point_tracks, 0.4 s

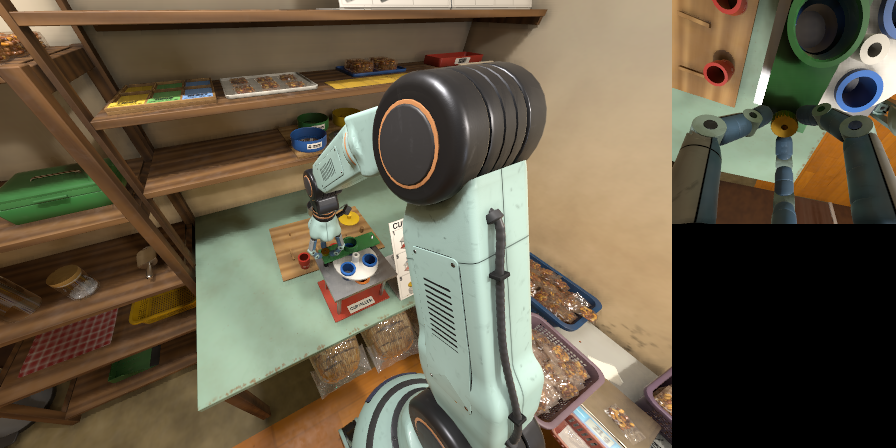R -34 82 694, -1 71 70, 23 68 -69, 27, tips 0 -21 147, 19 11 146, -19 11 147. Base. Head -24 44. Camera 1576, 0 -72 -70
0: (323.2, 221.8, 0.610)
1: (322.6, 243.9, 0.710)
2: (325.7, 255.6, 0.678)
3: (0.000, -0.021, 0.147)
4: (0.019, 0.011, 0.146)
5: (-0.019, 0.011, 0.147)
base: (0.000, 0.000, 0.000)
head: (-0.425, 0.769)

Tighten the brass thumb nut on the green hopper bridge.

0: (323.2, 221.8, 0.610)
1: (326.0, 246.4, 0.703)
2: (322.0, 252.9, 0.685)
3: (0.000, -0.018, 0.147)
4: (0.018, 0.011, 0.147)
5: (-0.016, 0.010, 0.147)
head: (-0.423, 0.769)
